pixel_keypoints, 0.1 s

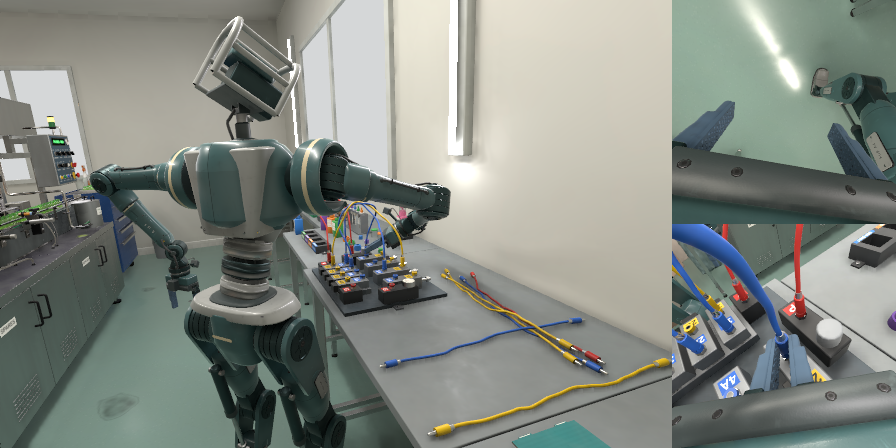R 121 92 1346, -80 51 32, 23 -23 94, 12. L -529 293 1285, 7 97 22, 88 4 -47, 110. Base. Camera 1332, -6 -97 -22

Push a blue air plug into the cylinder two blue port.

R559517502531542507532540498 L345574500
